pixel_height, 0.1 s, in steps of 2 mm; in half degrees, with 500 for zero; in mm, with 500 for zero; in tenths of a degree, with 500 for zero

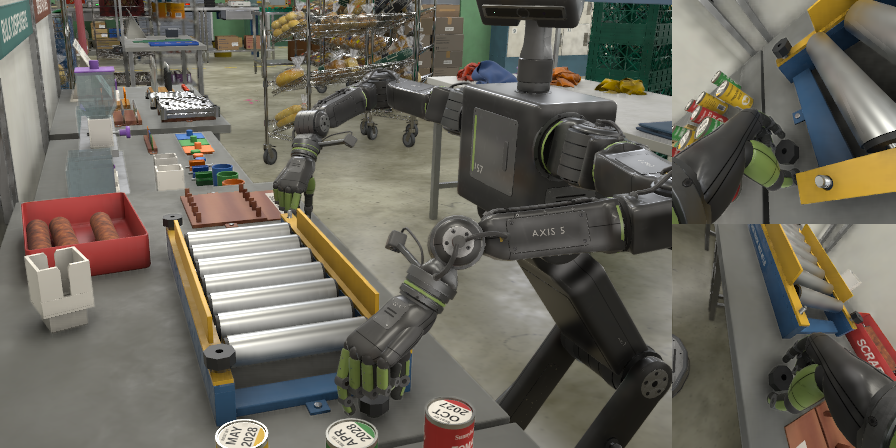R -77 499 1497, 1 100 1, -38 1 -92, 36, tips 15 12 125, 15 81 126, 7 44 74, -10 40 66, -22 39 59. L 49 496 778, 0 100 0, 87 1 50, 36, tips 15 -12 124, 15 -81 125, 6 -44 74, -10 -40 66, -21 -39 60. Base. Camera 1457, 0 32 95, 100 0 0

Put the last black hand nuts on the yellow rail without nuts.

R300219479500500500495t500504500i500495500m500500499r500500500l500500500 L372397481500500500494t500496500i501505500m500500500r500500499l500500500 B500500500
